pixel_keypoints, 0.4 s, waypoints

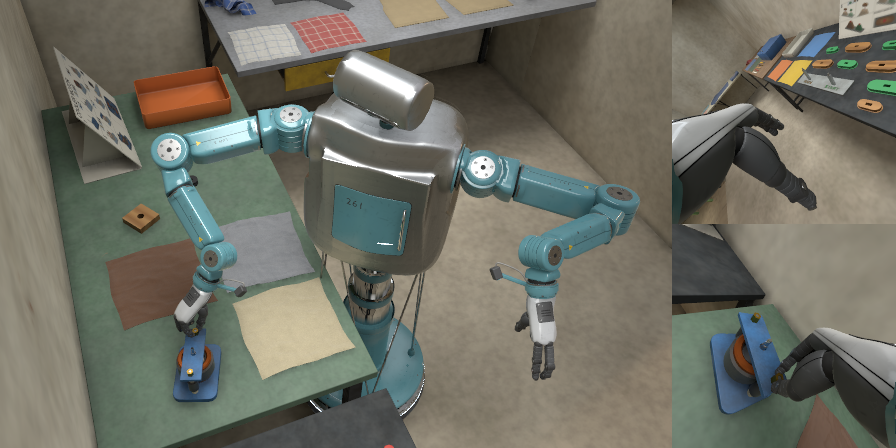R -356 268 1641, -3 69 73, -76 45 -46, 2, tips 12 35 125, 17 57 126, 6 45 69. L 408 268 1379, -3 68 73, -16 -73 67, 96, tips 15 12 123, 21 -106 124, 4 -106 125. Base. Camera 1512, 3 -68 -73

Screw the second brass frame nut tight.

R353614500364651501354661499t502495499i499505499m500500499 L705638500680653501700723500 B500500500
